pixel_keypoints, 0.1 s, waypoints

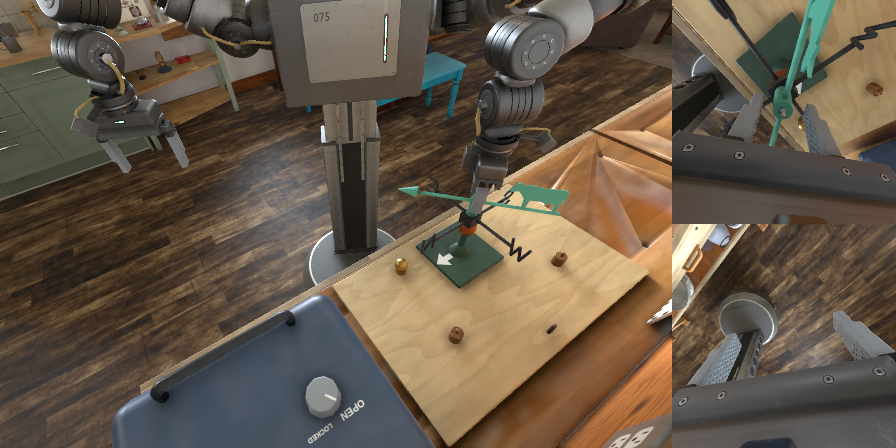R -371 -125 660, 7 67 74, -100 9 2, 110. L 290 -53 666, 7 67 73, -29 72 -63, 48. Camera 679, -7 -67 -74

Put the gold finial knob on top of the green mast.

R286326500350403499288412501 L652365454639462456631428464
